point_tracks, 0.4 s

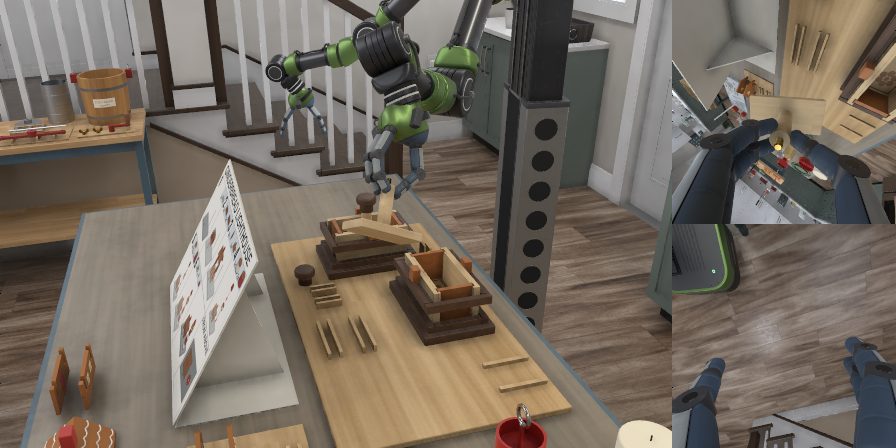R -117 -332 2307, 4 90 44, -100 5 0, 126, tips 0 -75 146, 12 74 147, -12 74 147. L 89 -59 1065, -23 94 -24, 86 31 41, 10, tips 0 13 143, 12 -15 146, -12 -14 145. Base. Camera 699, -4 -90 -44
0: (300.0, 96.2, 2.254)
1: (322.6, 128.5, 2.308)
2: (281.5, 130.3, 2.307)
3: (0.000, -0.075, 0.146)
4: (0.012, 0.074, 0.147)
5: (-0.012, 0.074, 0.147)
10: (404.1, 120.7, 1.094)
11: (397.0, 190.1, 1.071)
12: (381.7, 183.9, 1.059)
13: (0.000, 0.013, 0.143)
14: (0.012, -0.015, 0.146)
15: (-0.012, -0.014, 0.145)
base: (0.000, 0.000, 0.000)

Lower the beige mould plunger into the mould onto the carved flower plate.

0: (300.0, 96.2, 2.255)
1: (322.6, 128.5, 2.308)
2: (281.5, 130.3, 2.307)
10: (422.7, 115.7, 1.101)
11: (425.2, 186.7, 1.111)
12: (413.4, 186.2, 1.115)
13: (0.000, -0.009, 0.132)
14: (0.012, 0.008, 0.135)
15: (-0.012, 0.007, 0.135)
